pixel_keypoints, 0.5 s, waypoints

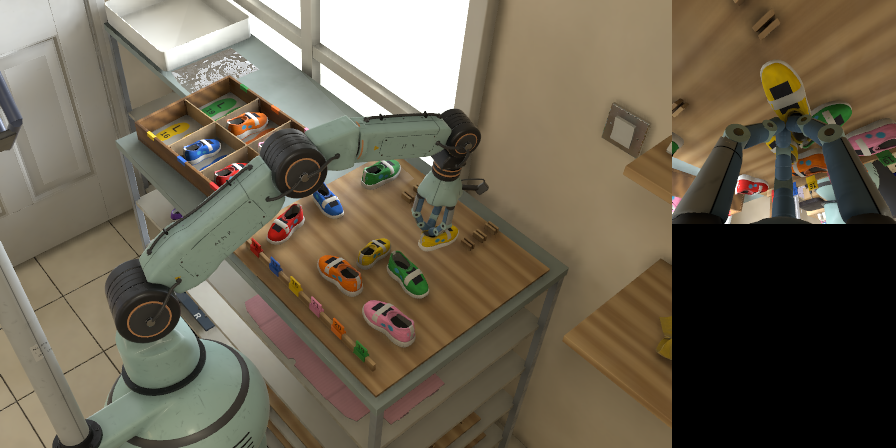R 205 5 1717, -14 74 66, -42 56 -71, 1, tips 0 -8 146, 9 6 147, -6 2 146. Base. Camera 2144, 1 -70 -71

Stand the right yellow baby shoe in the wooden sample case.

R601431496590492495587498498t500509495i486492491m512494492 B500500500
